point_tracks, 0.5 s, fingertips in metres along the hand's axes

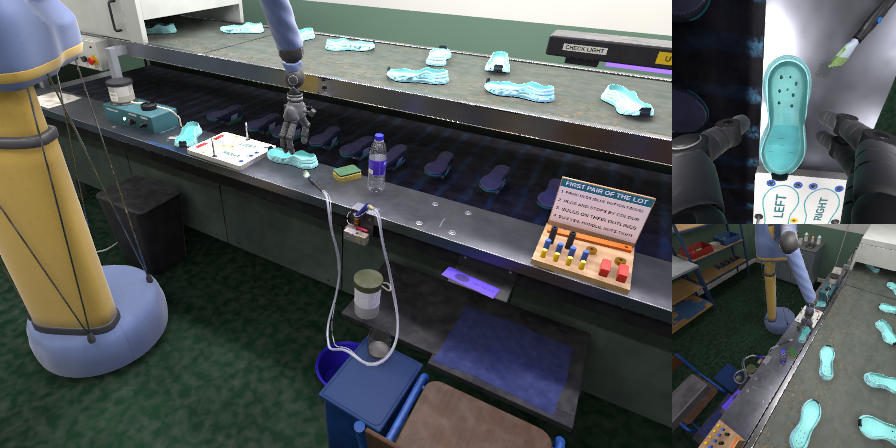R -158 -322 1810, -2 83 55, -48 48 -74, 90, tips 0 -57 177, 15 55 178, -15 55 178. Base. Camera 1562, 1 -83 -55
0: (294.7, 114.0, 1.744)
1: (303.0, 138.3, 1.850)
2: (288.1, 147.8, 1.769)
3 thumb: (0.000, -0.057, 0.177)
4 index: (0.015, 0.055, 0.178)
5 middle: (-0.015, 0.055, 0.178)
base: (0.000, 0.000, 0.000)

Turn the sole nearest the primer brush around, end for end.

0: (294.8, 120.6, 1.756)
1: (303.0, 144.3, 1.863)
2: (288.1, 154.0, 1.782)
